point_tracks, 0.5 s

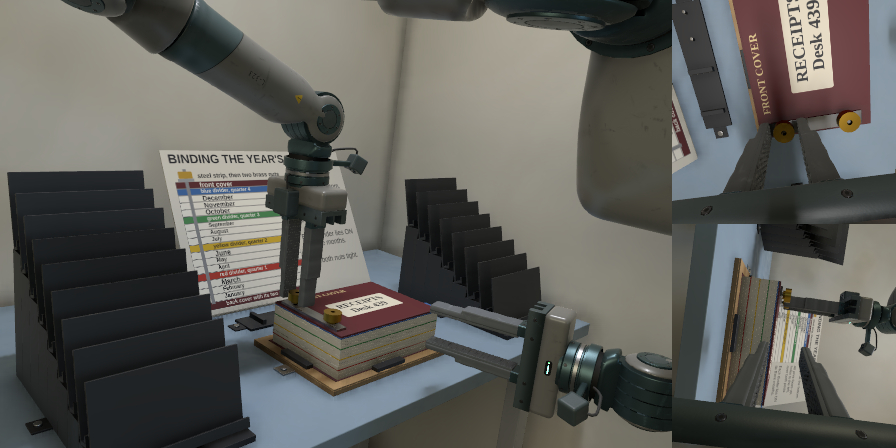R 141 140 784, -83 -19 53, 9 -97 -21, 40. L -58 102 851, -9 97 22, 66 22 -71, 34. Base. Camera 383, 10 -97 -21
0: (526.3, 352.7, 0.721)
1: (435.3, 346.1, 0.790)
2: (440.9, 304.9, 0.778)
10: (302.9, 213.1, 0.825)
11: (307.7, 297.8, 0.832)
12: (285.2, 286.5, 0.871)
base: (0.000, 0.000, 0.000)

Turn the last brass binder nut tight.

0: (526.3, 352.7, 0.721)
1: (435.2, 345.9, 0.790)
2: (440.9, 304.7, 0.778)
10: (302.8, 213.3, 0.826)
11: (313.2, 291.4, 0.862)
12: (278.7, 293.1, 0.840)
